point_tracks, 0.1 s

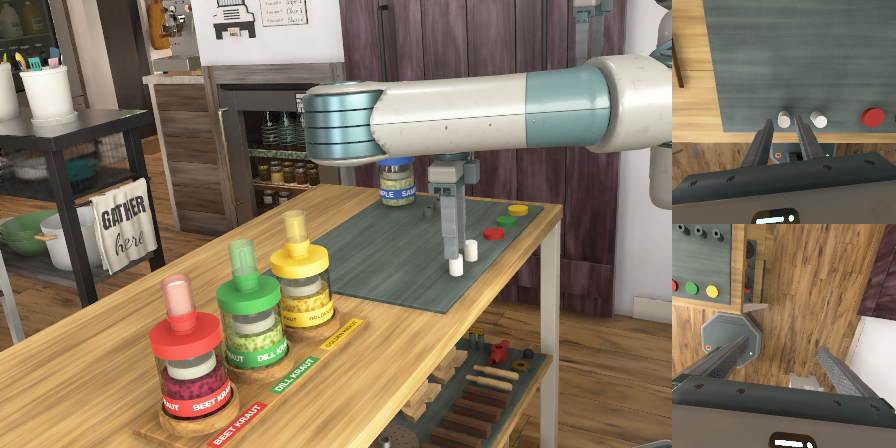R 586 -363 1592, 10 94 33, 53 -33 78, 128. L 212 41 1226, 10 94 34, 40 -35 85, 40. Base. Camera 532, -10 -94 -34
0: (589.7, 12.2, 1.552)
1: (580.4, 71.4, 1.534)
2: (595.9, 61.3, 1.650)
10: (451.3, 181.4, 1.185)
11: (458.1, 239.6, 1.251)
12: (449.6, 252.3, 1.200)
base: (0.000, 0.000, 0.000)

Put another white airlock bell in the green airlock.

0: (589.6, 12.2, 1.551)
1: (580.4, 71.4, 1.534)
2: (595.9, 61.2, 1.649)
10: (451.3, 187.3, 1.188)
11: (458.2, 245.1, 1.254)
12: (449.6, 257.9, 1.203)
